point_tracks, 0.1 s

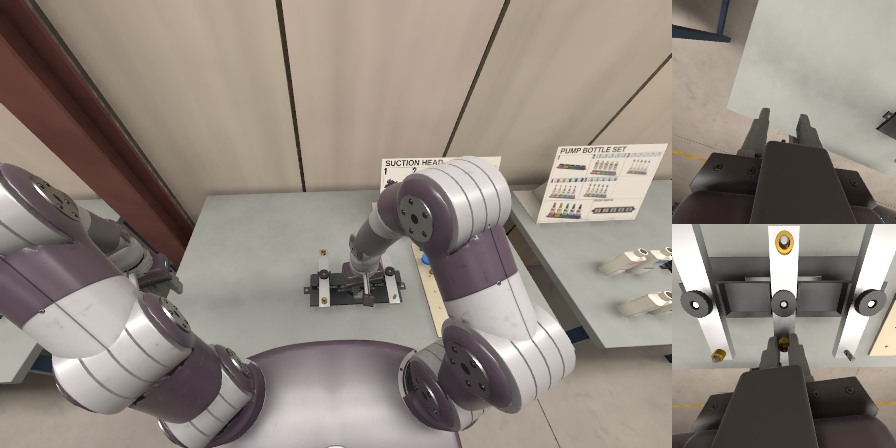R 67 184 697, 0 63 77, 97 -18 15, 16. L -430 170 625, 0 63 78, 94 -27 21, 40. Base. Camera 783, 0 -63 -78
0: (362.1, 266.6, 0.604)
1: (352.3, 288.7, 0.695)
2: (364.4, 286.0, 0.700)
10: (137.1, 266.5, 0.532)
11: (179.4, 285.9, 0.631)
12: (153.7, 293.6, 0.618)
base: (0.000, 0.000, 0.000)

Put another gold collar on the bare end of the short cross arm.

0: (362.0, 267.8, 0.608)
1: (353.5, 289.3, 0.699)
2: (363.1, 287.2, 0.703)
10: (137.0, 266.6, 0.532)
11: (179.3, 286.0, 0.631)
12: (153.6, 293.6, 0.618)
